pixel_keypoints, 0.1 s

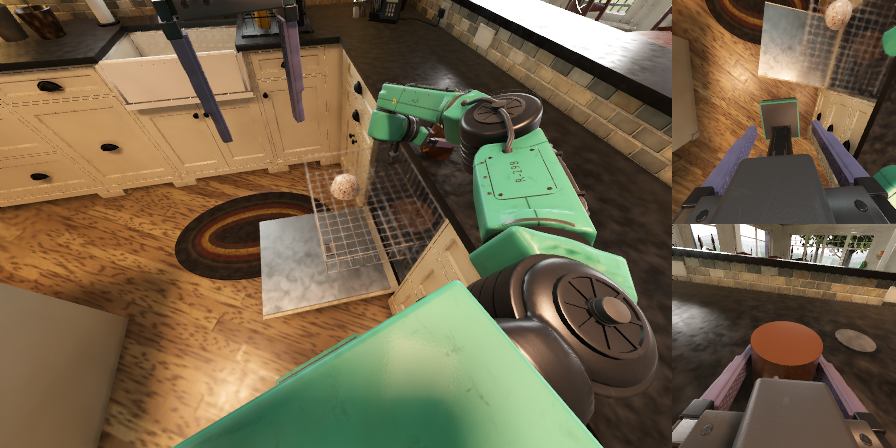R 326 -259 649, 91 -6 40, 29 79 -54, 80. L -89 -126 269, 0 56 83, 89 -38 26, 80. Camera 1362, 0 -56 -83

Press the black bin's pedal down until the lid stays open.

R574375537600354503620383504 L383130498464328499384360499
